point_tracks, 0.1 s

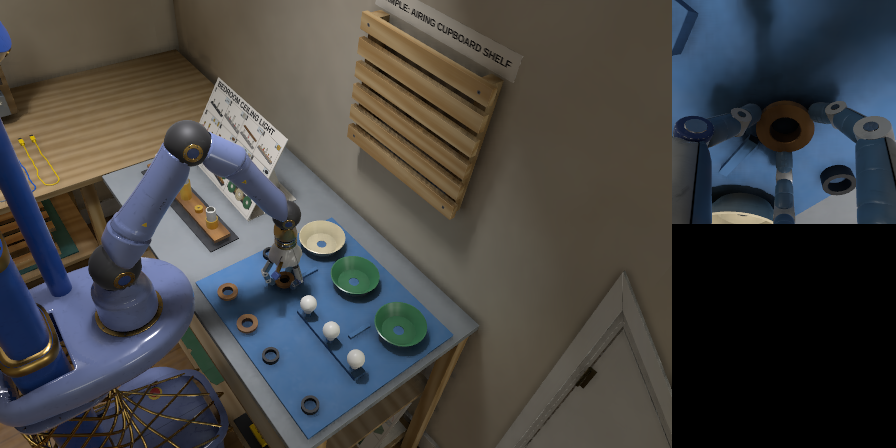R -146 155 1498, -8 71 70, -74 -52 44, 52, tips 0 -33 147, 30 17 147, -30 18 147. Base. Camera 1200, 8 -71 -70
0: (284.6, 249.0, 1.414)
1: (292.7, 284.5, 1.483)
2: (275.3, 270.3, 1.514)
3: (0.000, -0.033, 0.147)
4: (0.030, 0.017, 0.147)
5: (-0.030, 0.018, 0.147)
base: (0.000, 0.000, 0.000)

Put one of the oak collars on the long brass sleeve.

0: (283.8, 247.3, 1.412)
1: (289.8, 281.1, 1.484)
2: (276.6, 270.6, 1.508)
3: (0.000, -0.017, 0.141)
4: (0.011, 0.006, 0.139)
5: (-0.011, 0.006, 0.139)
